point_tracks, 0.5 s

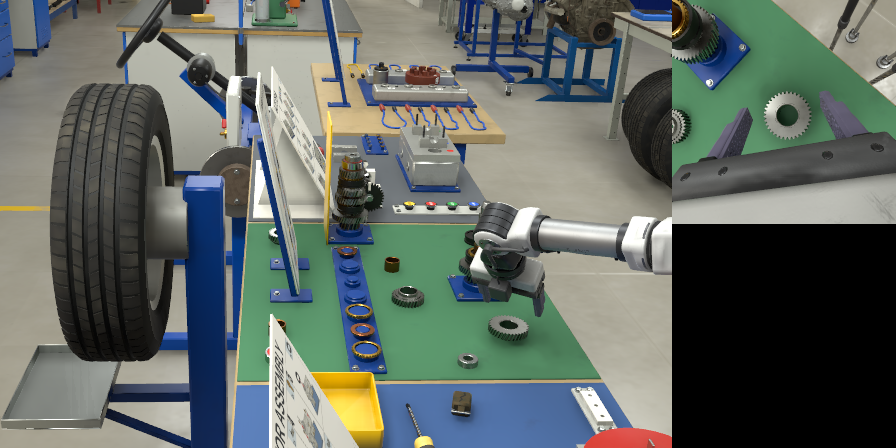R 308 135 1477, 26 57 78, 86 22 -45, 82. Base. Camera 748, 4 -92 -38
0: (504.8, 263.7, 1.384)
1: (484.3, 292.9, 1.500)
2: (540.6, 308.5, 1.454)
base: (0.000, 0.000, 0.000)

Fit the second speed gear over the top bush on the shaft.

0: (500.9, 281.7, 1.396)
1: (480.9, 309.3, 1.513)
2: (536.6, 325.2, 1.466)
